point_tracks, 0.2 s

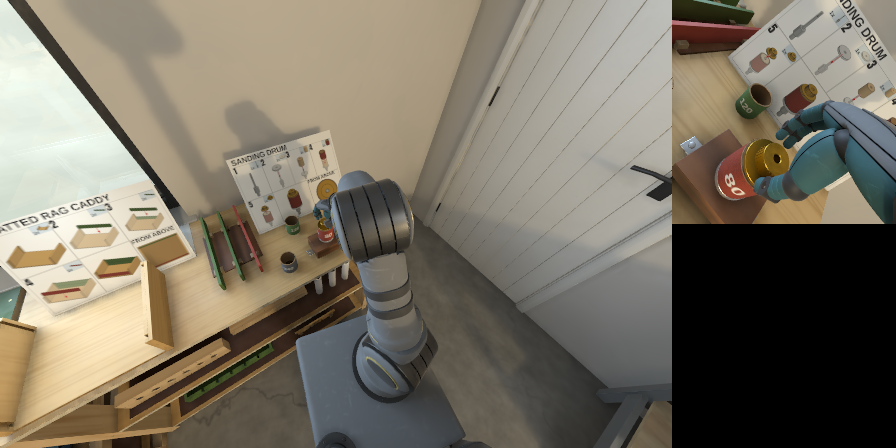R -39 -10 772, 0 64 77, -67 -58 47, 45, tips 13 10 104, 20 68 105, 6 68 106. Base. Camera 726, 0 -64 -77
0: (322.1, 194.5, 0.679)
1: (329.8, 225.5, 0.756)
2: (317.6, 214.8, 0.787)
3: (0.013, 0.010, 0.104)
4: (0.020, 0.068, 0.105)
5: (0.006, 0.068, 0.106)
base: (0.000, 0.000, 0.000)

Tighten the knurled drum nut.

0: (321.7, 194.5, 0.679)
1: (328.4, 224.8, 0.759)
2: (318.1, 215.6, 0.785)
3: (0.012, 0.015, 0.104)
4: (0.020, 0.064, 0.105)
5: (0.006, 0.062, 0.106)
